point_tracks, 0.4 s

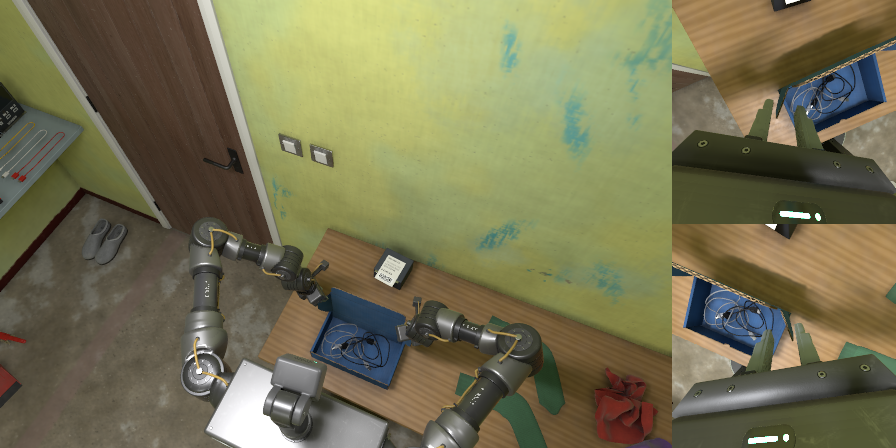R 236 341 1583, -2 21 98, 98 -19 6, 30. L -48 236 1663, 34 34 88, 49 73 -47, 30. Base. Camera 1793, -5 -52 -85
0: (415.4, 329.3, 1.466)
1: (401.0, 330.7, 1.581)
2: (416.2, 327.6, 1.585)
10: (306.9, 284.8, 1.558)
11: (324.2, 299.0, 1.651)
12: (317.2, 287.0, 1.675)
base: (0.000, 0.000, 0.000)

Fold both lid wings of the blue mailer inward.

0: (419.9, 327.9, 1.467)
1: (404.2, 329.8, 1.581)
2: (416.2, 328.7, 1.585)
10: (304.9, 281.2, 1.565)
11: (322.6, 296.3, 1.655)
12: (316.5, 288.0, 1.677)
